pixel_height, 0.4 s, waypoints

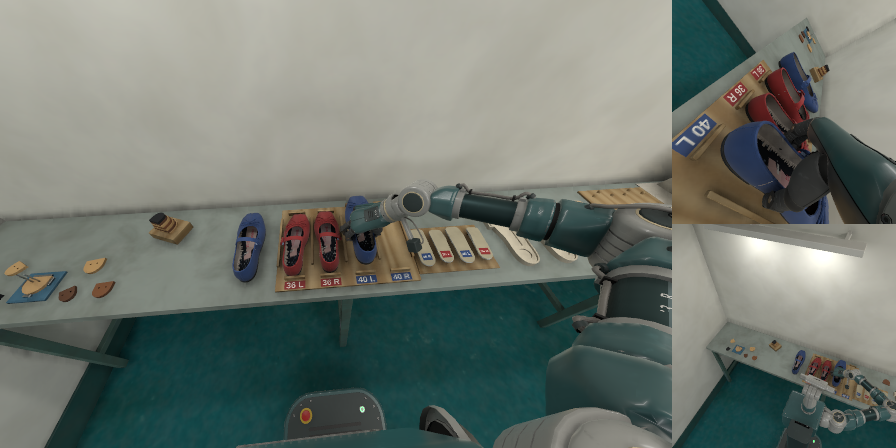R 72 529 398, -2 95 31, -100 0 -6, 60, tips 15 3 125, 24 78 125, 6 80 125, -10 43 56, -22 42 50. Base. Head -5 50. Camera 615, 0 77 64, 100 0 0

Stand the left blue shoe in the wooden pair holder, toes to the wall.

R360236076500500500485t502543493i498479495m499480494r500500500l500500500 B500500500 E500500
